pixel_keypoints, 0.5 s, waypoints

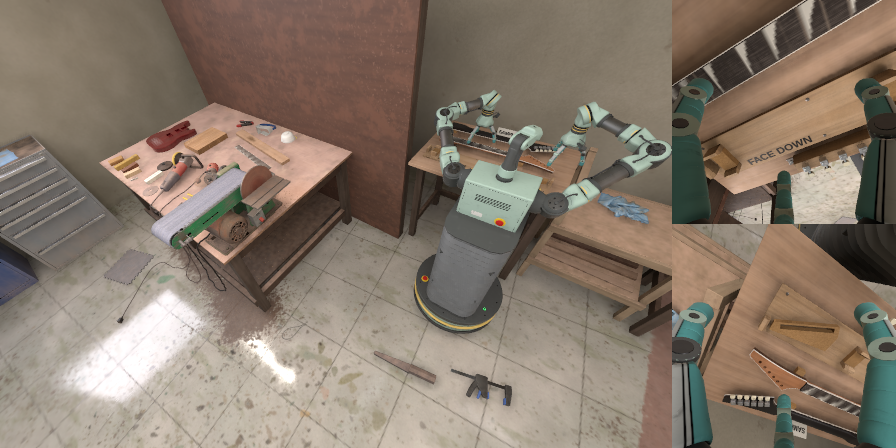R 1128 -327 1407, 11 66 74, -80 -39 46, 142, tips 0 -82 147, 71 41 147, -71 41 147. L 880 -530 1724, 11 66 74, 80 39 -46, 142, tips 0 82 147, 71 -41 147, -71 -41 147. Base. Camera 2022, -11 -66 -75

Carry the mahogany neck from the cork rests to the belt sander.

R736369501743408500705394500 L647342500653374504631366497t500492500i476514505m524514505 B500500500
